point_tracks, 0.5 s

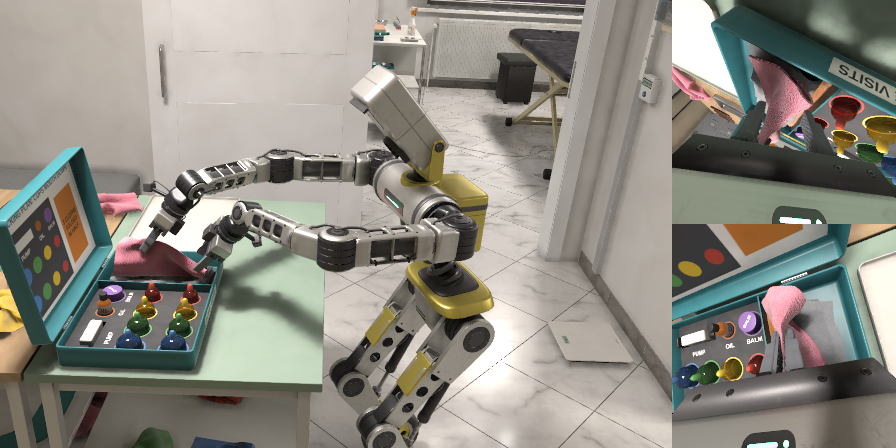R -493 59 1741, -62 76 22, -1 -29 96, 6. L -351 91 1741, -65 55 52, -1 68 -73, 50. Base. Camera 955, 5 -90 -43
0: (170.6, 210.6, 1.714)
1: (143.3, 247.4, 1.728)
2: (145.9, 244.2, 1.753)
10: (225.9, 232.9, 1.679)
11: (197.4, 268.0, 1.715)
12: (201.6, 248.5, 1.767)
base: (0.000, 0.000, 0.000)

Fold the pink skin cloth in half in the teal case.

0: (170.6, 210.6, 1.714)
1: (143.3, 247.4, 1.729)
2: (145.8, 244.3, 1.752)
10: (218.7, 244.0, 1.680)
11: (191.0, 277.2, 1.724)
12: (195.2, 256.0, 1.771)
